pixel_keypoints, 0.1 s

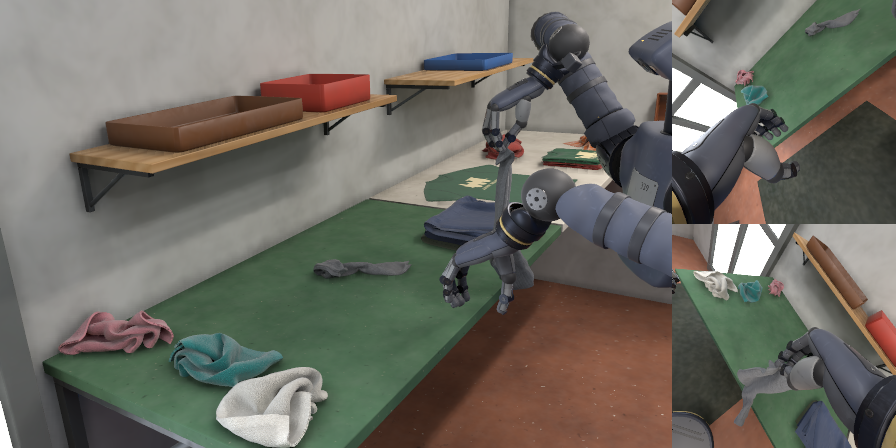R 338 -154 1267, 0 95 32, -100 -2 7, 0, tips 14 51 120, 23 55 125, 3 58 125, -13 52 121, -28 53 109. L 234 122 1020, 5 95 32, 77 17 -62, 52, tips 15 -13 124, 21 -80 125, 4 -80 125, -13 -81 122, -27 -83 109. Base. Camera 647, -5 -95 -32

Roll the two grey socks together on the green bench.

R674290500674382500664382500t507528481i497479489m502487493r500500500l500500500 L647506500667620498624603501t500500500i500500500m500501500r500500500l500500500 B500500500
